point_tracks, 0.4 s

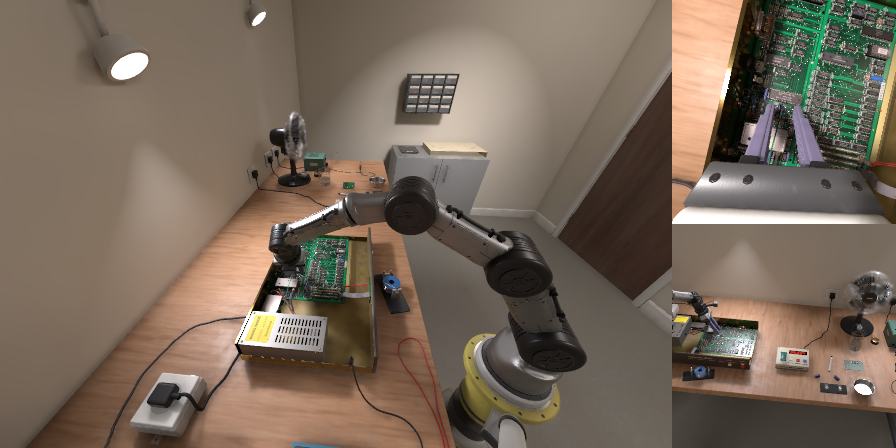R -128 152 721, -2 49 87, 100 -3 4, 27. Camera 576, 0 -83 -56
0: (289.2, 257.0, 0.616)
1: (287.7, 270.7, 0.720)
2: (302.3, 270.1, 0.722)

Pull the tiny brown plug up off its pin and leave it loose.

0: (286.2, 242.9, 0.575)
1: (280.9, 259.7, 0.678)
2: (304.5, 258.8, 0.681)
